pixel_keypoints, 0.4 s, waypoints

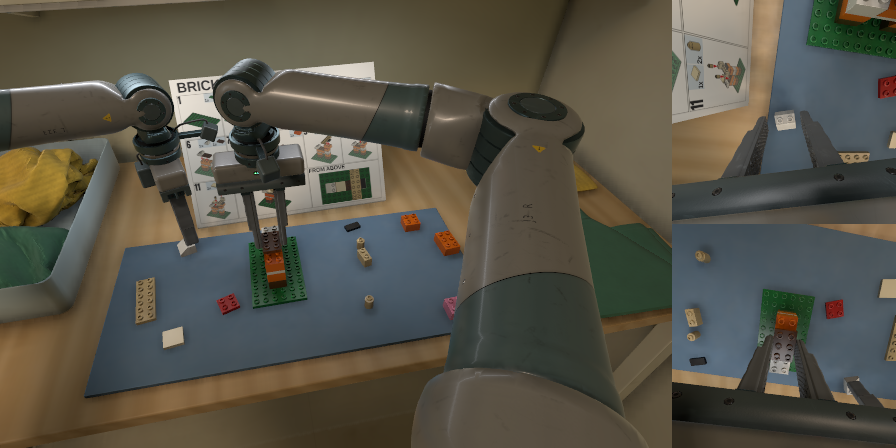R -113 23 695, 0 74 67, -98 14 -15, 31. L -287 10 778, 1 74 67, 47 59 -66, 48. Camera 585, -1 -74 -67

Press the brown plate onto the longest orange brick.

R426438509441520505429523511
